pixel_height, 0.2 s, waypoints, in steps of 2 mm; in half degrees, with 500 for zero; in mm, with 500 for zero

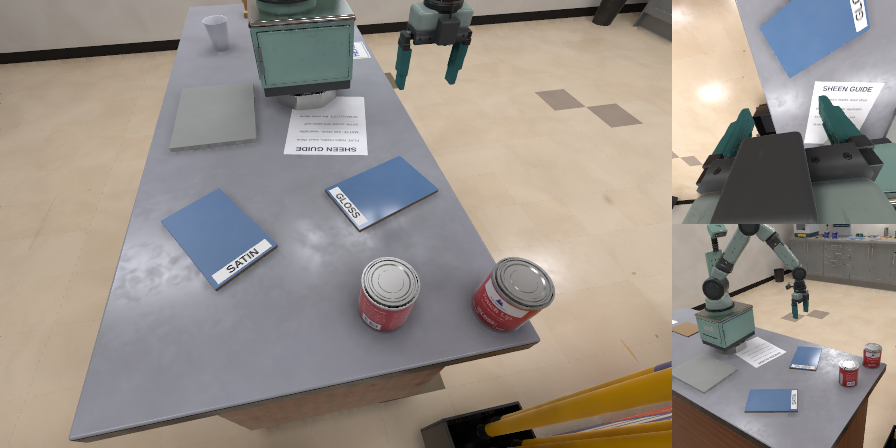R 176 305 604, 0 100 0, -98 0 -19, 94. Camera 1449, 0 79 62, 100 0 0

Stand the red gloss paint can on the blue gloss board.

hold
